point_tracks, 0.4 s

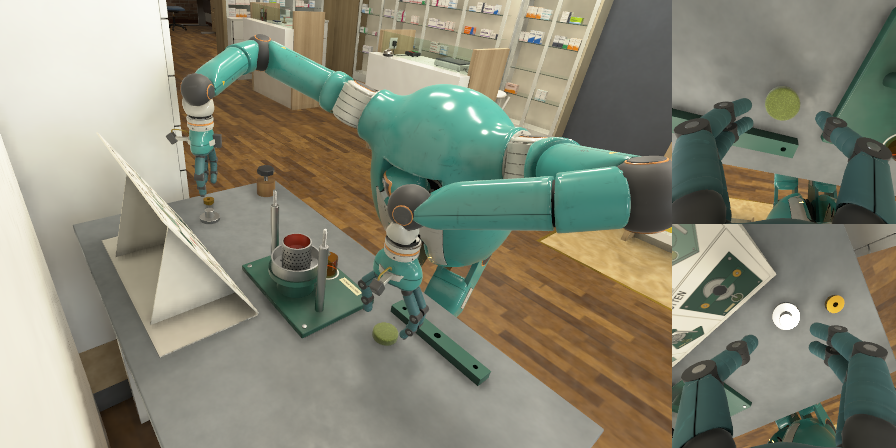R -333 -103 1049, -8 86 51, -6 -51 86, 57, tips 0 -38 145, 12 36 147, -12 36 146. L 97 172 766, -9 85 52, -78 -38 50, 70, tips 0 44 145, 12 -43 147, -12 -43 147. Base. Camera 590, 8 -85 -52
0: (200.9, 137.5, 0.988)
1: (201.6, 189.3, 1.016)
2: (208.0, 176.4, 1.082)
3: (0.000, -0.038, 0.145)
4: (0.012, 0.036, 0.147)
5: (-0.012, 0.036, 0.146)
10: (397.4, 264.1, 0.704)
11: (367.0, 303.6, 0.789)
12: (407.7, 327.6, 0.744)
13: (0.000, 0.044, 0.145)
14: (0.012, -0.043, 0.147)
15: (-0.012, -0.043, 0.147)
base: (0.000, 0.000, 0.000)

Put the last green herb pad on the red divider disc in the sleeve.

0: (200.9, 137.5, 0.988)
1: (201.6, 189.4, 1.016)
2: (208.0, 176.5, 1.082)
3: (0.000, -0.039, 0.145)
5: (-0.012, 0.036, 0.147)
10: (397.1, 264.5, 0.705)
11: (368.0, 304.8, 0.789)
12: (406.3, 327.5, 0.746)
13: (0.000, 0.039, 0.145)
14: (0.012, -0.039, 0.147)
15: (-0.012, -0.039, 0.147)
